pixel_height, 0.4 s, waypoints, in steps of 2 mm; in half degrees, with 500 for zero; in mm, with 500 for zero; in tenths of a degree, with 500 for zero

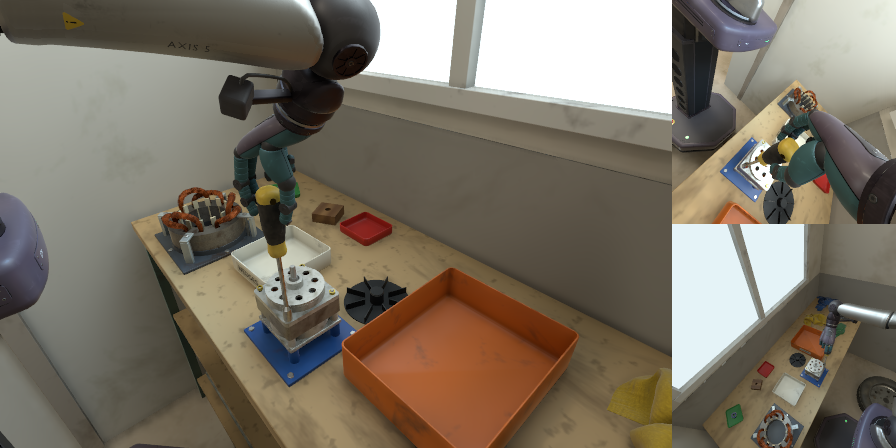R -98 235 438, 0 100 0, -78 0 63, 37, tips 15 21 125, 24 73 126, 6 73 126, -10 40 66, -21 39 59. Base. Camera 1360, -3 51 86, 100 5 0

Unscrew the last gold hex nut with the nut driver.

R270208562500500500487t500506500i500493500m500491500r500500500l500500500
